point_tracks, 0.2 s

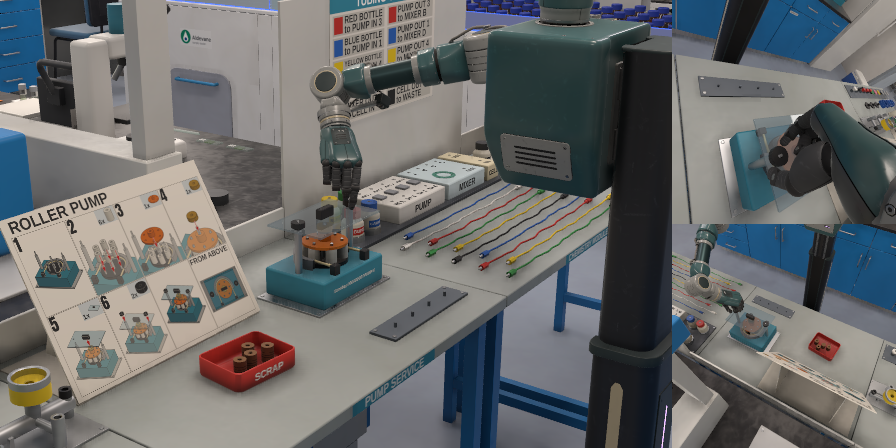R 25 -49 1951, 1 94 33, 19 32 -93, 19, tips 15 23 124, 15 71 126, 7 43 74, -10 40 66, -22 40 59. Base. Camera 768, 0 -94 -33
0: (348.0, 137.0, 1.911)
1: (346.1, 194.4, 1.969)
2: (350.2, 200.4, 1.933)
3: (0.015, 0.023, 0.124)
4: (0.015, 0.071, 0.126)
5: (0.007, 0.043, 0.074)
6: (-0.010, 0.040, 0.066)
7: (-0.022, 0.040, 0.059)
base: (0.000, 0.000, 0.000)

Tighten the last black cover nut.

0: (347.1, 136.5, 1.910)
1: (342.3, 194.5, 1.964)
2: (353.3, 198.8, 1.938)
3: (0.015, 0.028, 0.124)
4: (0.015, 0.066, 0.126)
6: (-0.010, 0.040, 0.065)
